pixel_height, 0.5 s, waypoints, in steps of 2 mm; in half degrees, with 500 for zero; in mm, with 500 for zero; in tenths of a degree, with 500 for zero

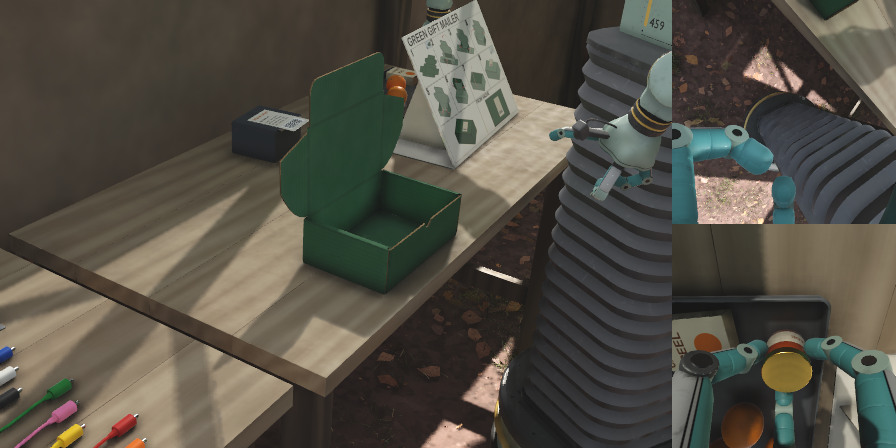R 289 717 2178, 0 100 1, 44 1 -90, 39, tips 0 -25 147, 25 15 146, -25 15 146. L 446 587 1234, -24 91 33, -54 -41 73, 84, tips 0 112 126, 16 -9 108, -16 -10 108. Base. Camera 1539, 2 48 88, 100 -5 0

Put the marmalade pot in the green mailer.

R431074411500500500482t500508498i491494497m509495497 L594189476500500500501t500501501i500500500m500500500 B500500500
